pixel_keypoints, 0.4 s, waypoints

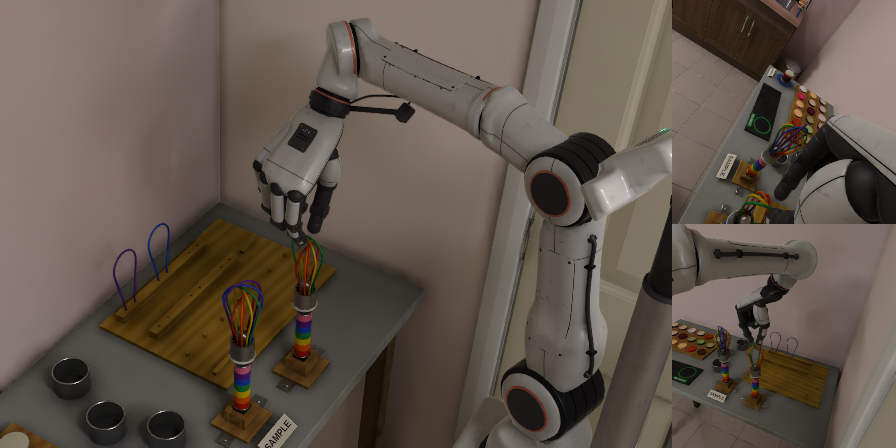R -45 8 1713, -1 73 68, -63 52 -57, 2, tips 21 50 176, 22 83 178, 9 62 102, -14 59 91, -30 56 81. Base. Camera 1395, 6 -78 -63

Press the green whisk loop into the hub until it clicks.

R453439489468508495457524495t500500500i500500500m500500503r500499502l500500502 B500500500
